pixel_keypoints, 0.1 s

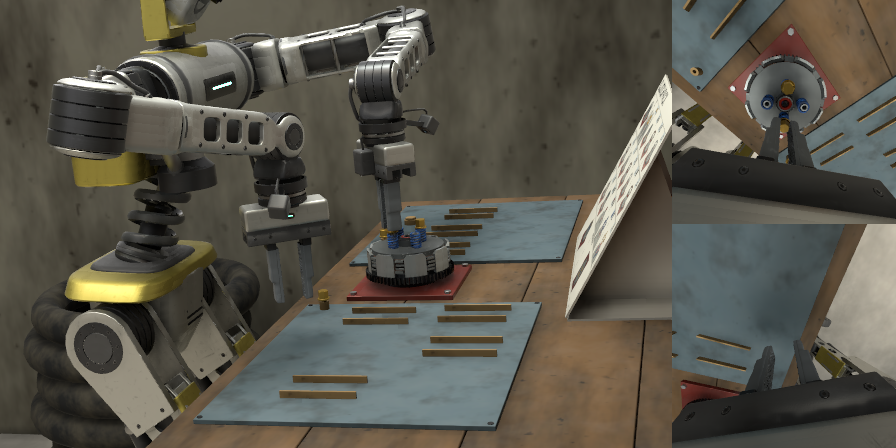R -57 89 1494, 10 97 22, -97 15 -20, 28. L 82 -4 1671, 10 97 22, 35 18 -92, 12. Base. Camera 471, -10 -97 -22

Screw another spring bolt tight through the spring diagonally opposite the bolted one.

R446467500 L547376500553497500555491499
